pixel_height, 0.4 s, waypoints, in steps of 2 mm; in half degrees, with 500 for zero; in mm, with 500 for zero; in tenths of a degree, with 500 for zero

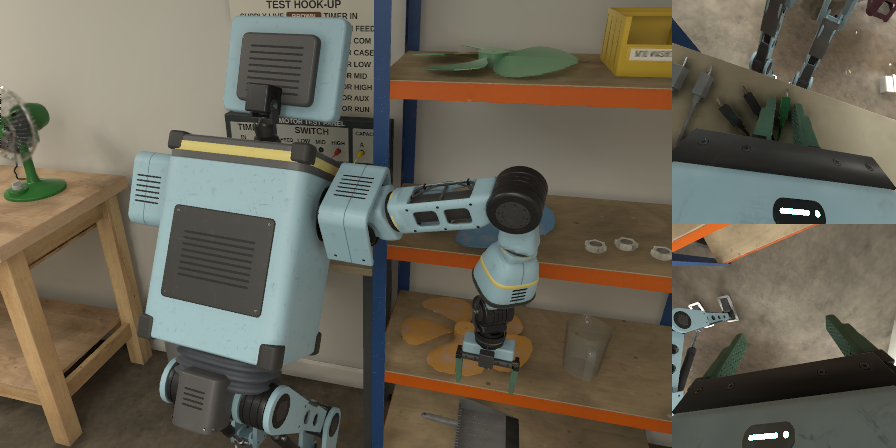R 330 898 965, 1 100 -1, 93 -1 -37, 110. L -130 776 1425, -12 74 -66, -99 0 17, 24. Base. Camera 1611, -1 44 90, 100 3 0

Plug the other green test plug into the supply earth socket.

R484381356 L299247418500500500476 B500500500
